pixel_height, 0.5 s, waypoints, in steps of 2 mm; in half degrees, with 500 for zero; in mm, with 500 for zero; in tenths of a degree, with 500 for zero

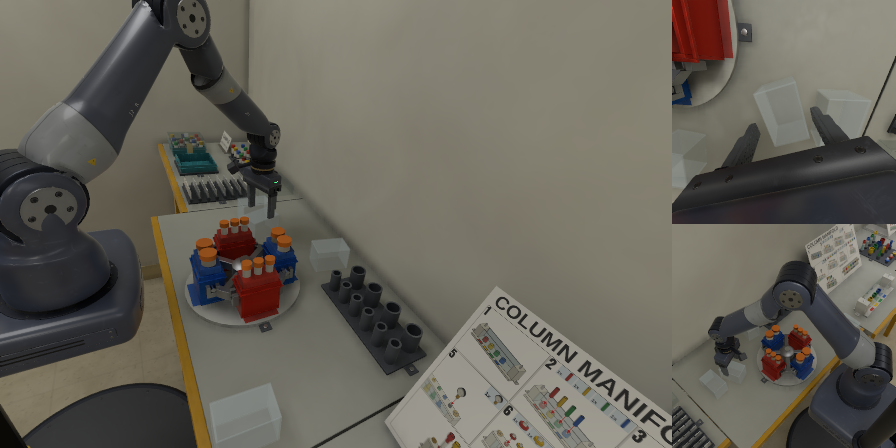R -154 476 859, 0 100 0, -78 0 62, 75. Base. Camera 1363, 7 50 86, 99 -15 0

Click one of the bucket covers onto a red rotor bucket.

R260218426 B500500500
